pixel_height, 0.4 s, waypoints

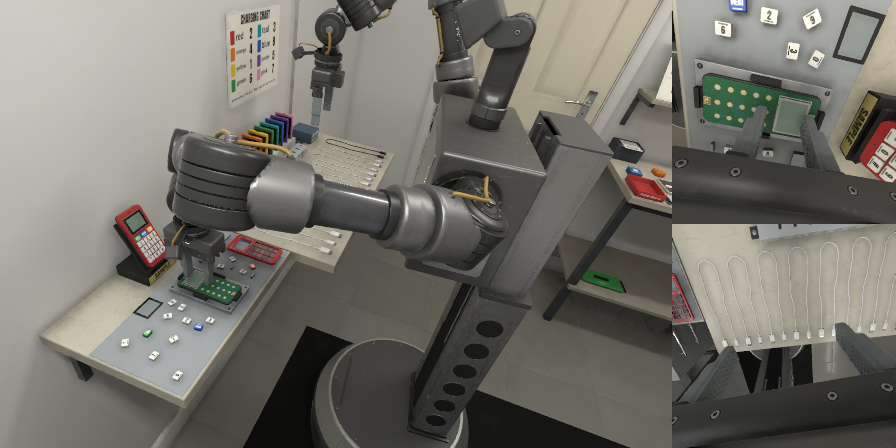R 11 368 992, 0 100 0, 23 0 97, 110. L -214 607 591, 0 100 0, -94 0 34, 39. Base. Camera 645, 8 59 80, 99 -14 0

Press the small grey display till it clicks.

R321112277 L203278033500500500500 B500500500
